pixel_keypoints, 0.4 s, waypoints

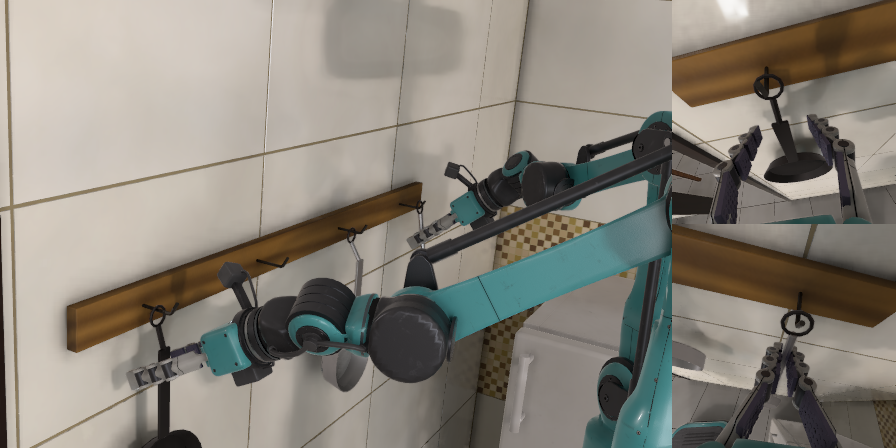R 163 30 1653, -71 48 52, 50 -19 85, 7. L -217 178 1043, -79 30 53, 50 -18 85, 69. Camera 1949, 8 -96 -26

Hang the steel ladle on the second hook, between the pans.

R643465479592514482597511479 L439686468392697478336742460
